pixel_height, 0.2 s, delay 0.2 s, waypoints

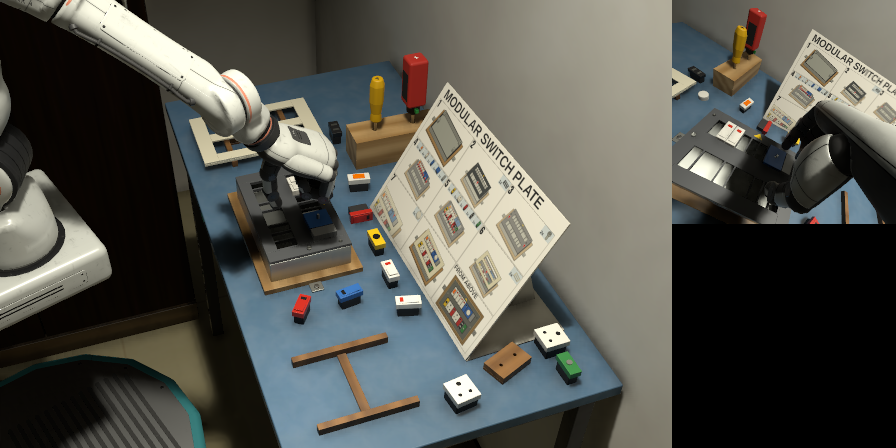R -73 1017 1194, -9 99 9, 95 6 31, 40, tips 21 25 177, 21 110 178, 9 62 105, -14 57 94, -30 55 84. Base. Camera 1155, 0 67 74, 100 1 0

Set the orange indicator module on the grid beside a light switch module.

R314172153491502496501t500500500i500499500m500500500r500500500l500500499 B500500500
